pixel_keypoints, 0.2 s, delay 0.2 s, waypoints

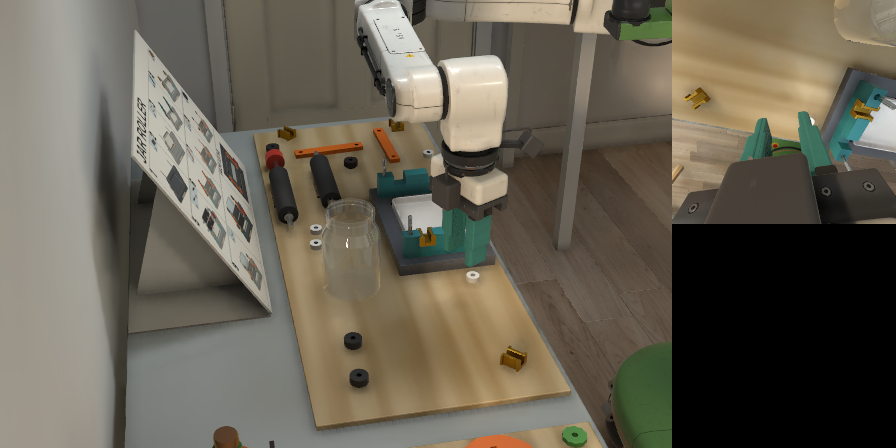R 168 30 1240, 3 84 54, -55 -44 71, 32. Base. Camera 796, -3 -84 -54

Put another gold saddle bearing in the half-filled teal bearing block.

R669500451680634455645610451 B500500500
